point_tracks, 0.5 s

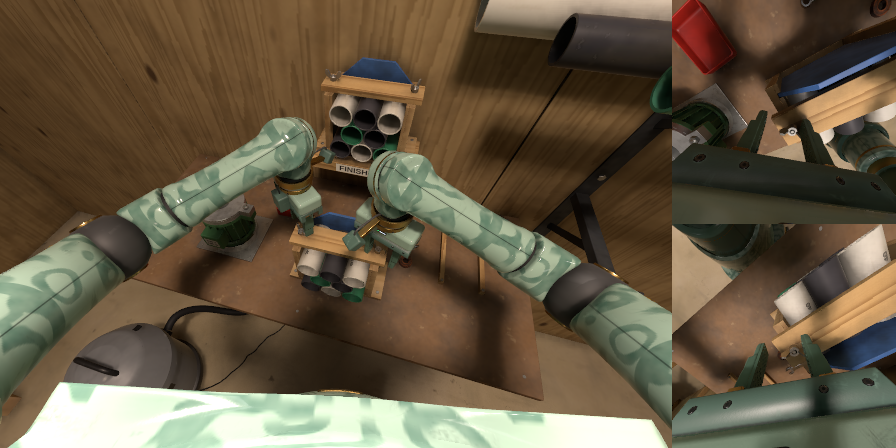R 91 61 556, 0 59 81, -80 -49 36, 47. L -75 -5 602, 0 59 81, 55 67 -49, 46. Base. Head 3 54. Camera 664, 0 -59 -81
0: (389.3, 217.1, 0.460)
1: (394.3, 261.9, 0.544)
2: (366.1, 244.6, 0.569)
10: (294.4, 182.1, 0.505)
11: (308.6, 231.1, 0.586)
12: (293.7, 210.9, 0.618)
base: (0.000, 0.000, 0.000)
head: (0.054, 0.942)

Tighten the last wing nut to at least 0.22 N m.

0: (396.8, 207.7, 0.471)
1: (400.5, 252.8, 0.556)
2: (372.5, 236.0, 0.580)
10: (281.6, 188.7, 0.496)
11: (297.9, 237.8, 0.577)
12: (283.2, 216.9, 0.610)
head: (0.057, 0.944)
